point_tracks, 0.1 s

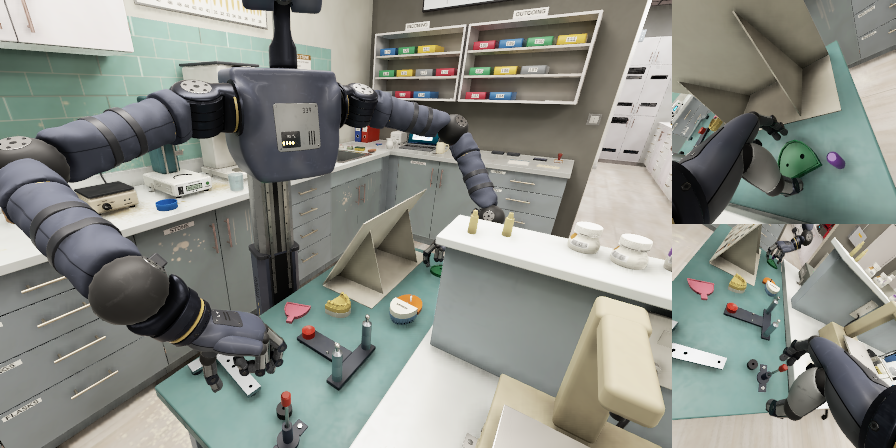R -140 225 476, -1 92 40, 87 -19 45, 63, tips 15 8 124, 24 86 125, 7 86 125, -10 40 66, -21 39 59. L 353 135 1049, -8 91 41, 97 16 -17, 71, tips 15 -4 125, 24 -89 126, 6 -89 126, -10 -40 66, -21 -39 59. Base. Camera 566, 1 -92 -39
0: (233.5, 306.9, 0.428)
1: (214.5, 382.3, 0.457)
2: (269.5, 360.4, 0.494)
3: (0.015, 0.008, 0.124)
4: (0.024, 0.086, 0.125)
5: (0.007, 0.086, 0.125)
6: (-0.010, 0.040, 0.066)
7: (-0.021, 0.039, 0.059)
10: (448.2, 231.1, 1.000)
11: (454.1, 265.7, 1.041)
12: (426.3, 260.9, 1.056)
13: (0.015, -0.004, 0.125)
14: (0.024, -0.089, 0.126)
15: (0.006, -0.089, 0.126)
16: (-0.010, -0.040, 0.066)
17: (-0.021, -0.039, 0.059)
base: (0.000, 0.000, 0.000)

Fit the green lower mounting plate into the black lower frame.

0: (233.7, 307.1, 0.428)
1: (214.6, 382.5, 0.457)
2: (269.7, 360.5, 0.495)
4: (0.024, 0.085, 0.125)
5: (0.006, 0.085, 0.125)
6: (-0.010, 0.040, 0.067)
7: (-0.021, 0.039, 0.060)
10: (448.0, 232.6, 1.002)
11: (453.9, 267.1, 1.043)
12: (426.2, 262.3, 1.058)
14: (0.024, -0.089, 0.125)
